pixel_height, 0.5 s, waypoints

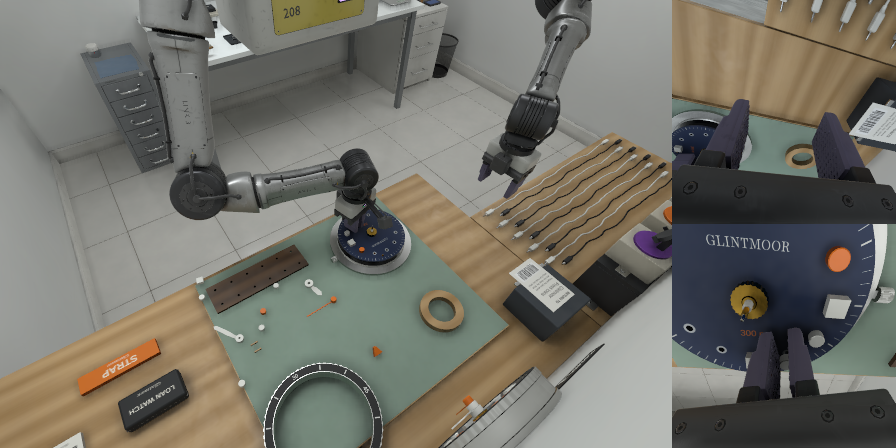R 58 692 584, 0 100 0, -66 0 -75, 12. L 384 565 604, 0 100 1, 63 0 -78, 60. Base. Camera 756, 1 77 64, 100 -2 0

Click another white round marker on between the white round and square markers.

R353223058500500500489 L497181191
